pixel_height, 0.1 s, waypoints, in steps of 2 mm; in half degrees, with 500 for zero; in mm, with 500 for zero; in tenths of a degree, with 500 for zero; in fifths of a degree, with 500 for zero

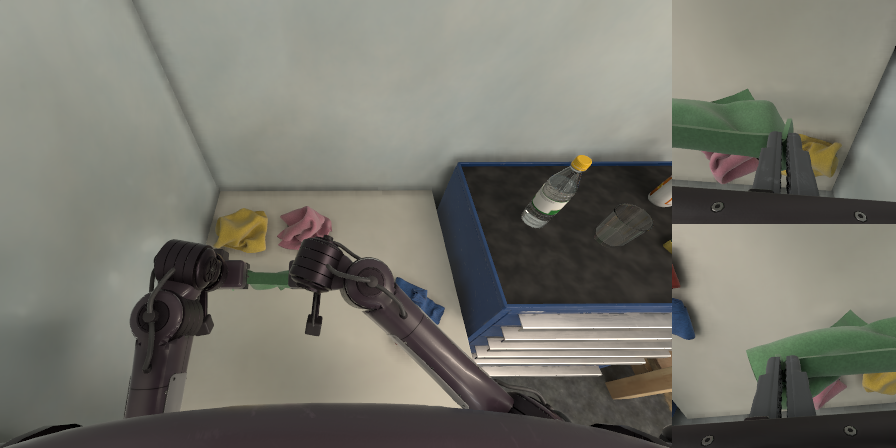R -26 606 284, 0 95 32, -100 0 1, 4. L -217 605 283, 0 95 32, -100 0 0, 4. Base. Head 0 54. Camera 1643, 0 81 58, 100 0 0

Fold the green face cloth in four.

R329252537511500500496 L237252537511501500496 B500501500 E502499
